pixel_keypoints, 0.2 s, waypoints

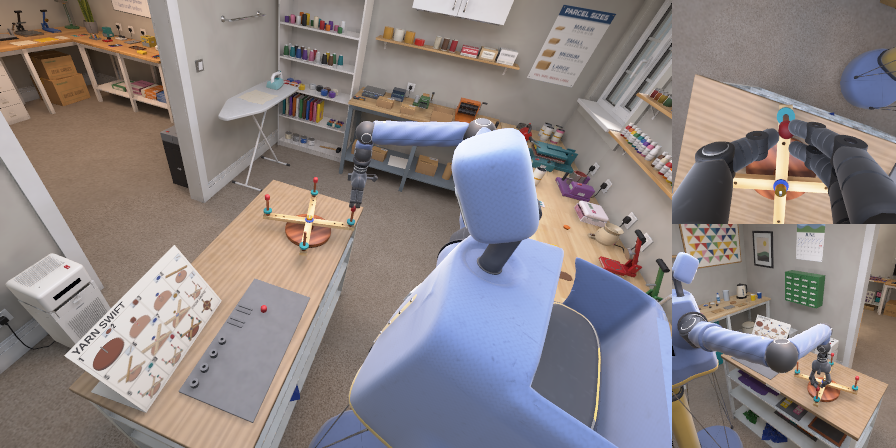R 89 -105 1471, -10 75 65, -5 65 -76, 11, tips 0 -18 176, 15 15 178, -15 17 178. Base. Camera 1093, 13 -75 -65

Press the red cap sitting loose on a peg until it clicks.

R521434498517463495517467503t500504500i500495500m500497500
